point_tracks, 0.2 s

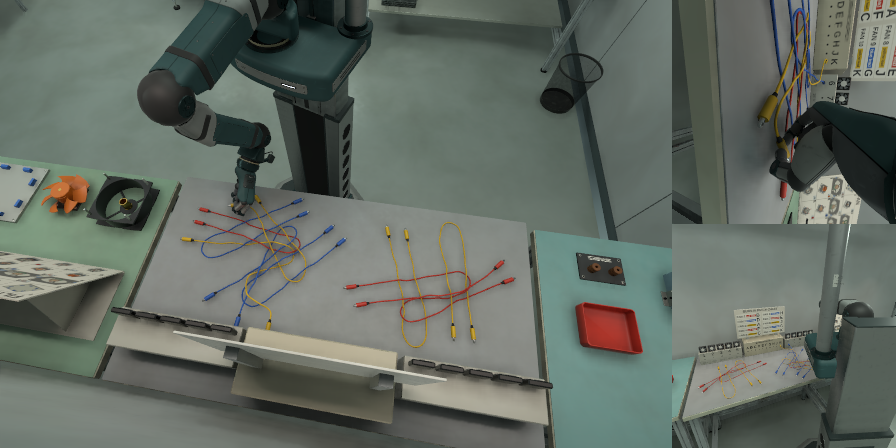R -319 -52 1076, -65 49 58, 27 86 -43, 1, tips 18 34 106, 19 56 108, 6 44 66. Base. Camera 943, -1 -44 -90
0: (252.0, 184.9, 1.006)
1: (231.9, 203.6, 1.080)
2: (232.8, 209.2, 1.071)
3: (0.018, 0.034, 0.106)
4: (0.019, 0.056, 0.108)
5: (0.006, 0.044, 0.066)
base: (0.000, 0.000, 0.000)

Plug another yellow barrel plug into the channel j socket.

0: (251.8, 183.7, 0.983)
1: (231.4, 203.3, 1.057)
2: (232.6, 208.9, 1.048)
3: (0.018, 0.045, 0.101)
4: (0.021, 0.045, 0.103)
5: (0.006, 0.044, 0.063)
